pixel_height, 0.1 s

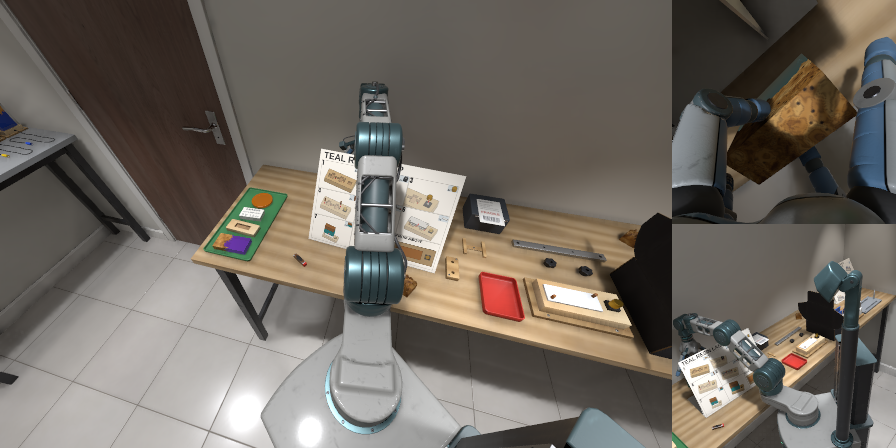R 103 568 774, 0 100 0, 22 0 97, 43, tips 0 -31 156, 106 0 152, 0 31 156, -104 0 152. Base. Camera 698, 0 74 67, 100 0 0

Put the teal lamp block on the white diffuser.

R366164158500500500485t500523489i503500498m500464480r506500503 B500500500
